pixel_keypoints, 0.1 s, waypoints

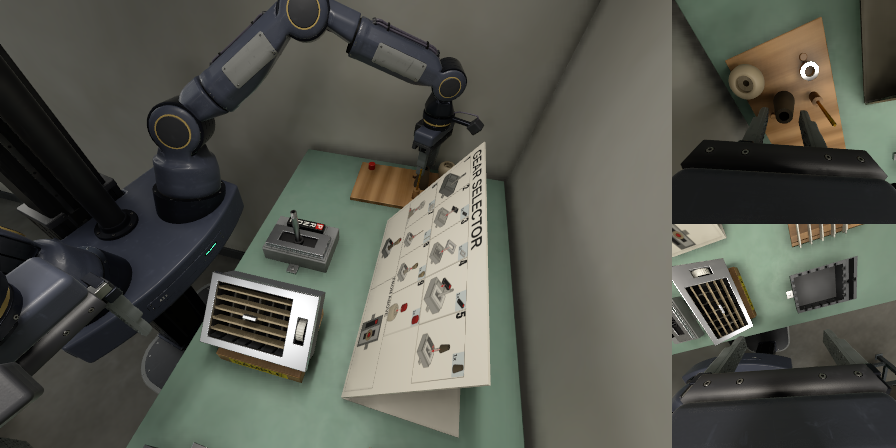R -235 147 288, 2 66 75, -45 68 -58, 110. L 236 -153 808, 2 66 75, -66 57 -48, 43. Base. Camera 592, -2 -66 -75

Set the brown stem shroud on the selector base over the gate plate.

R137656499306643499176846499 L596360518580428517592411516 B500500500
